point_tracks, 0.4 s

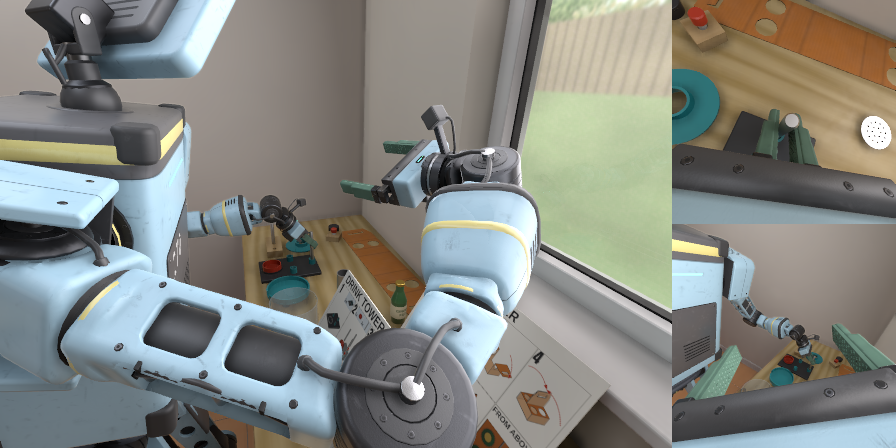R 59 -99 589, -68 -22 70, 64 -64 43, 110. L -82 67 1226, 61 56 56, 43 35 -83, 13. Base. Camera 641, -1 -92 -40
0: (430.8, 173.3, 0.505)
1: (345.5, 187.7, 0.562)
2: (391.2, 144.8, 0.617)
10: (288.8, 223.1, 1.159)
11: (313.7, 243.8, 1.213)
12: (310.2, 240.1, 1.240)
base: (0.000, 0.000, 0.000)

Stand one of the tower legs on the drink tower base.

0: (430.9, 172.5, 0.507)
1: (345.9, 187.1, 0.563)
2: (391.3, 144.3, 0.619)
10: (289.4, 227.8, 1.166)
11: (312.8, 248.2, 1.225)
12: (310.6, 245.9, 1.242)
